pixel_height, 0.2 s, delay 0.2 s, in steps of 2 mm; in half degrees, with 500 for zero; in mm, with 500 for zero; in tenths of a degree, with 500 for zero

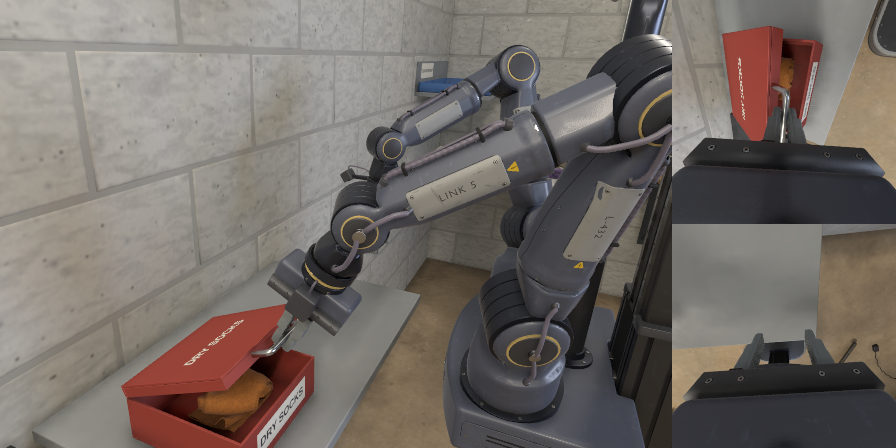R 108 403 971, 0 100 1, 41 0 91, 59. L -60 380 559, -43 89 18, 81 47 -35, 9. Base. Camera 1355, 1 35 94, 100 -3 0

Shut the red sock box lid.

R378242476500500500500 L298375457501501502497 B500500500
